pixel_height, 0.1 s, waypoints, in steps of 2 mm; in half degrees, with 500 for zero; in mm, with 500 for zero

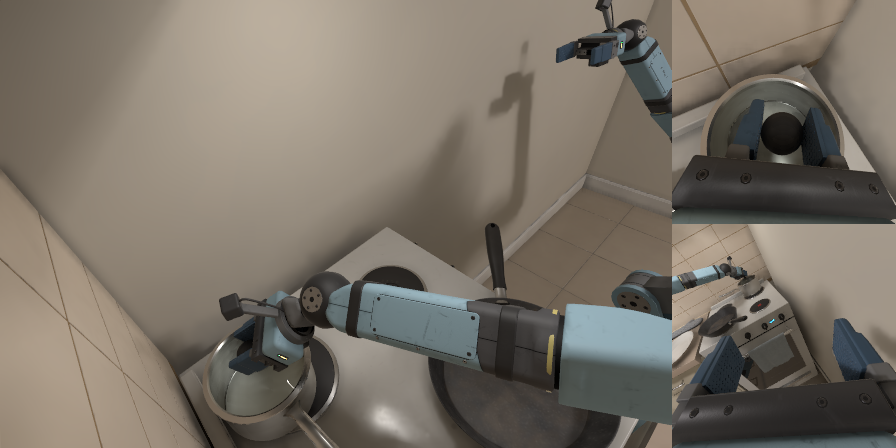R 601 364 1008, -93 7 -37, -35 20 91, 94. L -204 494 289, -82 56 -6, -7 1 100, 41. Camera 1559, -8 65 75, 99 12 0

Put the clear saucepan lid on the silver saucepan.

R577054597 L245349533500501500527
